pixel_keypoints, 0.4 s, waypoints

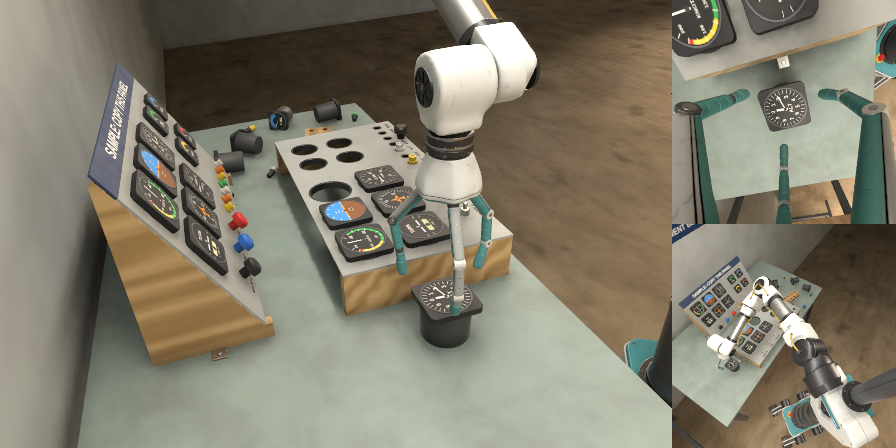R 159 80 773, 8 85 53, 88 19 -44, 116, tips 0 -65 199, 56 32 200, -56 32 200. Base. Camera 1392, -8 -85 -53

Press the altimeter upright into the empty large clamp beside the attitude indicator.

R607502524569590515643618529t500513500i490494500m510494500 B500500500
